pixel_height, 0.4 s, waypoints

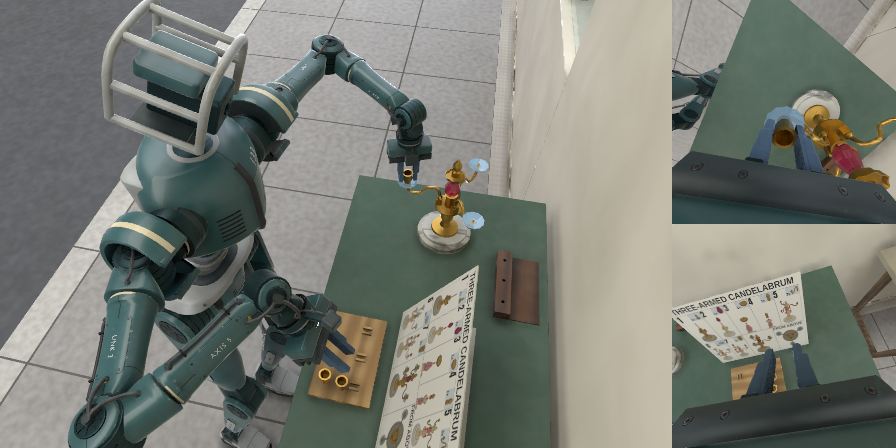R 1 880 446, 58 80 -14, -26 2 -96, 25. L 180 1038 1068, 5 100 -1, 99 -5 10, 27. Base. Camera 1254, -1 76 65, 100 2 0

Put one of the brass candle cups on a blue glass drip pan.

R343357373 L407175214502533500491 B500500500
